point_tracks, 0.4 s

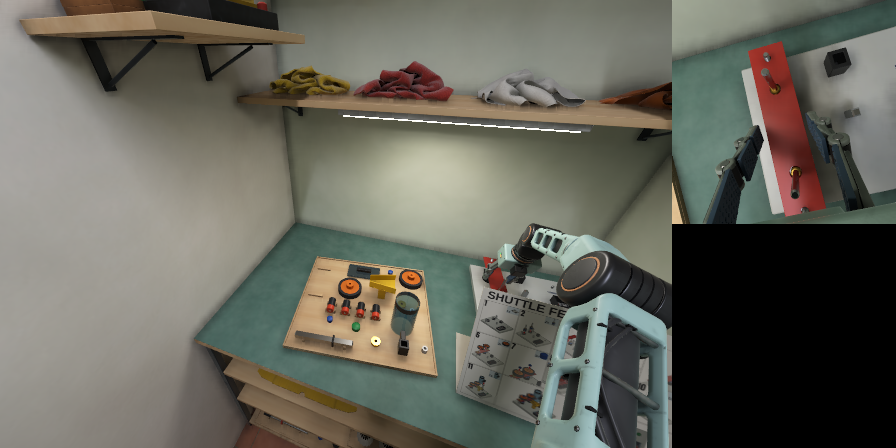R 584 189 889, 14 54 83, 95 17 -27, 62. Base. Camera 755, 0 -83 -56
0: (512.7, 261.9, 0.789)
1: (484.8, 273.1, 0.900)
2: (510.5, 278.3, 0.877)
base: (0.000, 0.000, 0.000)

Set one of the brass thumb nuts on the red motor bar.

0: (513.8, 252.4, 0.764)
1: (484.6, 265.6, 0.873)
2: (511.0, 270.2, 0.853)
